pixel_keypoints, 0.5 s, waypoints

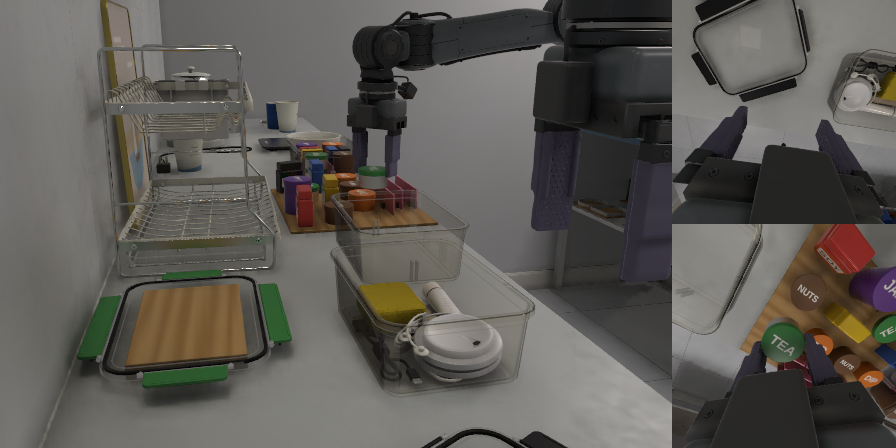R 72 -101 1097, 0 96 30, -84 -16 52, 53. L 175 7 414, 0 96 29, -21 -28 93, 94. Base. Camera 324, 0 -96 -29

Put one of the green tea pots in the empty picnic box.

R544302399560417401524410402 L778241500 B500500500
